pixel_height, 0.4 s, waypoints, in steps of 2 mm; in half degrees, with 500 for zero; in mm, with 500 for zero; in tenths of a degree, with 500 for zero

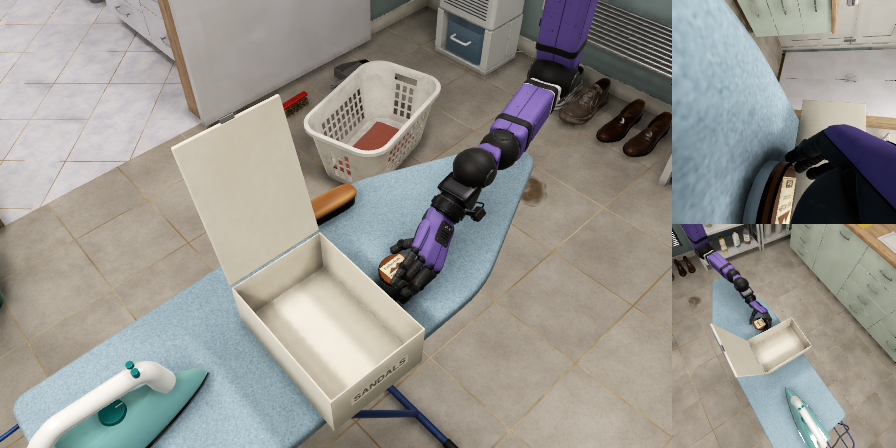R 70 908 690, -74 67 -1, 2 0 -100, 93, tips 15 -10 122, 21 103 119, 4 105 123, -13 105 119, -28 102 98. Base. Camera 1805, -4 74 67, 100 5 0

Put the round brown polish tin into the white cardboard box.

R398272448500500500487t500512500i500489503m500488500r500488500l500492504
